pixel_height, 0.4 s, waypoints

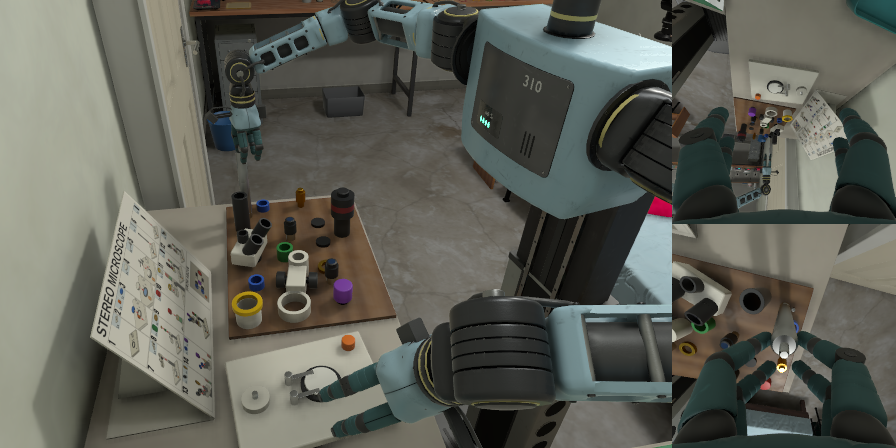R -216 610 1141, 0 100 0, -40 1 92, 22, tips 19 -19 131, 19 20 132, -19 17 131, -19 -17 131. L 63 464 339, -25 84 48, -89 0 -46, 112, tips 19 66 131, 19 -66 131, -19 -66 131, -19 66 131. Base. Camera 811, 1 59 81, 100 -1 0

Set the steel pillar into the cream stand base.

R247153201500500500482t500531482i500454464m500458468r500542468 L388386347500500500500 B500500500
